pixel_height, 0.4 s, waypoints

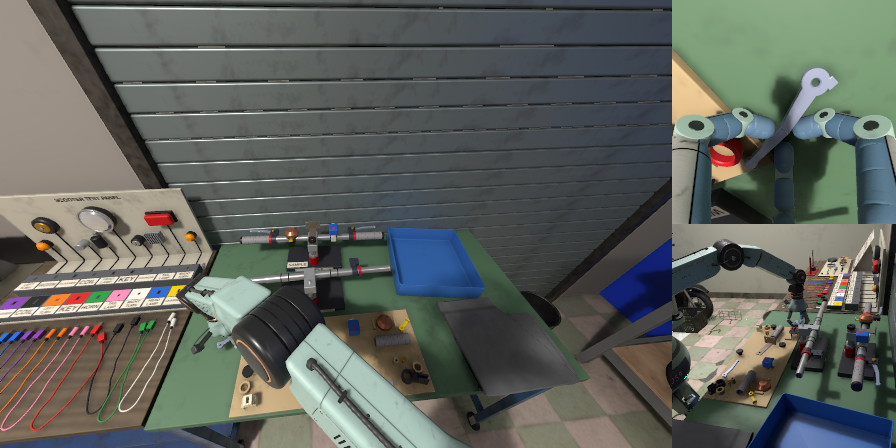R -318 738 329, 8 100 5, -56 1 83, 18, tips 0 -18 133, 15 9 133, -14 8 132. Base. Camera 740, 0 64 77, 100 0 0

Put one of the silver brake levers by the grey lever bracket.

R237333002500500500491t500505500i496498500m504498500 B500500500
